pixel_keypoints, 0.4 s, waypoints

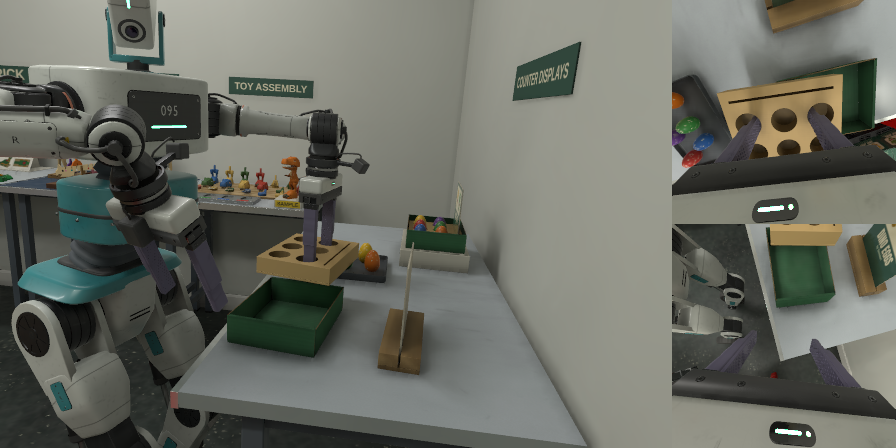R -219 102 708, 16 80 57, 86 16 -48, 100. L -38 62 991, -6 97 24, -33 21 -92, 86. Base. Camera 1200, 5 -97 -24

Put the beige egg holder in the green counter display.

R326505500328586500385613500 L473490432463591432478567435
